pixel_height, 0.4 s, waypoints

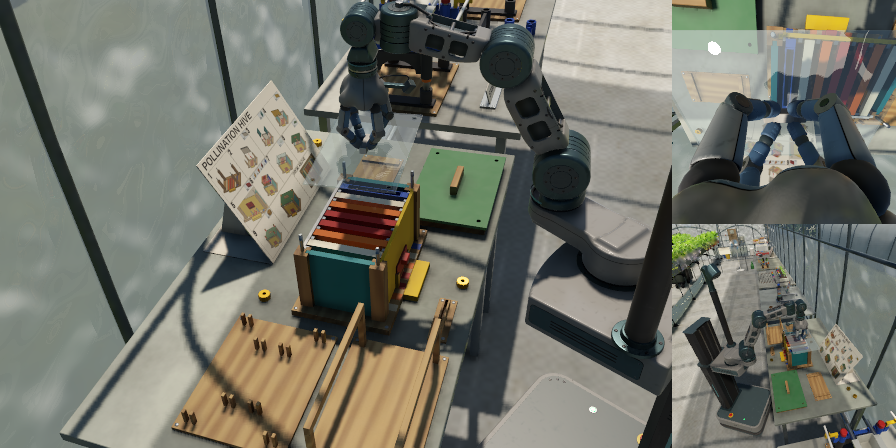R 11 781 1270, 0 100 0, -88 0 -48, 20, tips 0 -20 156, 20 0 157, 0 20 157, -20 0 157. Base. Camera 1061, -4 62 78, 100 7 0

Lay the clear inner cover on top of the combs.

R358168262500506499485t500524486i460500469m500461470r540500469 B500500500
